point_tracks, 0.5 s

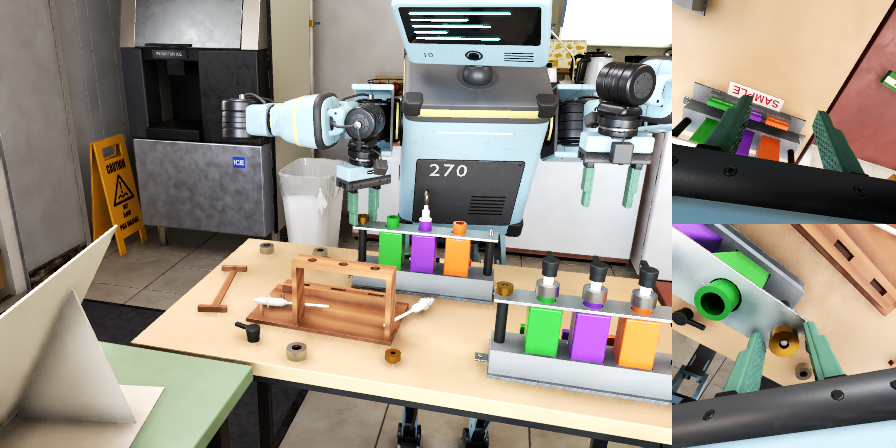R 59 -15 1283, 0 94 34, -84 18 -52, 39. L 493 -44 1076, 0 94 34, 99 4 -11, 62. Base. Camera 576, 0 -94 -34
0: (363.2, 162.4, 1.242)
1: (373.1, 213.8, 1.299)
2: (350.9, 218.7, 1.268)
10: (616.2, 133.7, 1.035)
11: (629.1, 199.8, 1.071)
12: (582.4, 198.3, 1.080)
base: (0.000, 0.000, 0.000)

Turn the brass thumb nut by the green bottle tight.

0: (363.2, 162.5, 1.242)
1: (370.0, 214.6, 1.294)
2: (354.0, 218.0, 1.273)
10: (616.1, 133.9, 1.035)
11: (629.0, 199.9, 1.072)
12: (582.3, 198.4, 1.081)
